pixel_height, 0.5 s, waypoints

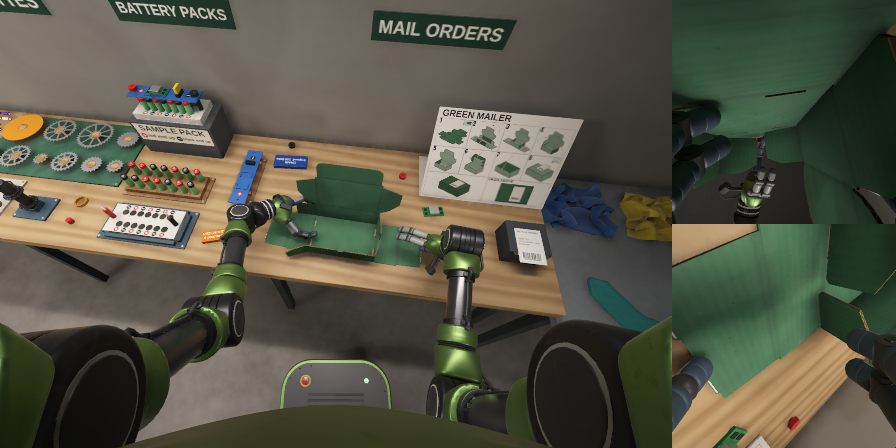R 232 824 413, -52 69 50, -75 -65 13, 92, tips 0 -59 145, 12 50 147, -12 50 147. L -73 842 500, 84 54 -2, 17 -23 96, 81, tips 0 51 145, 12 -50 145, -12 -44 147. Base. Head 0 60. Camera 878, 0 87 50, 100 0 0

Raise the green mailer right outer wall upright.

R409238062500500503484t500518501i500500500m500501500 L314221027504500501497t500498500i500504502m500500500
